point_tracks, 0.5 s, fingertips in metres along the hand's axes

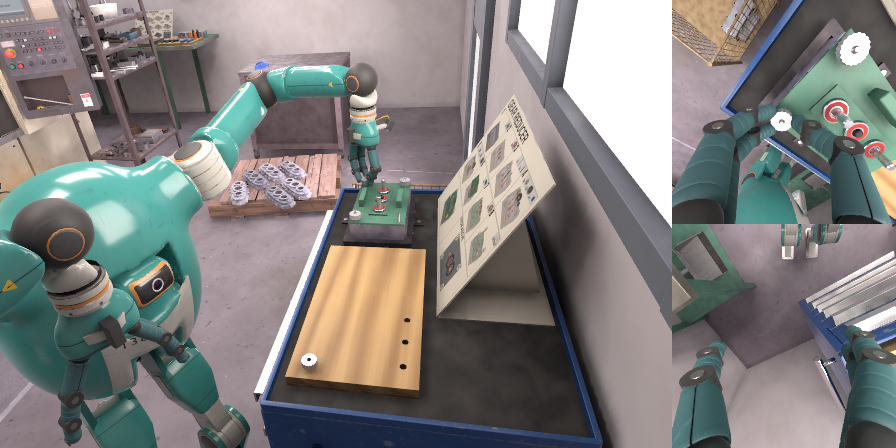R -264 208 585, 8 85 52, 59 -46 66, 126, tips 0 -75 146, 12 74 147, -12 74 147. L 74 -114 1118, 8 85 52, 46 43 -78, 15, tips 0 16 145, 12 -16 146, -12 -16 147. Base. Camera 1534, -8 -85 -52
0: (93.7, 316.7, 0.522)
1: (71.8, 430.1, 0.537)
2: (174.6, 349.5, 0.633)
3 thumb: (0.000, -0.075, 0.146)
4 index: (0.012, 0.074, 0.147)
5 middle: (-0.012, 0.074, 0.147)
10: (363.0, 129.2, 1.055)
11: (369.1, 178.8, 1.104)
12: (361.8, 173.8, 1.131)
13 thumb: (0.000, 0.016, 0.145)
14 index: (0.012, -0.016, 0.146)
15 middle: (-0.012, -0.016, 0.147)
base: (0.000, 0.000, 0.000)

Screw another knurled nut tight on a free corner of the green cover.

0: (93.5, 316.2, 0.522)
1: (71.7, 429.7, 0.537)
2: (174.5, 349.1, 0.633)
10: (362.0, 128.9, 1.055)
11: (362.4, 177.7, 1.111)
12: (366.8, 174.3, 1.125)
13 thumb: (0.000, -0.001, 0.137)
14 index: (0.012, -0.004, 0.141)
15 middle: (-0.012, -0.002, 0.142)
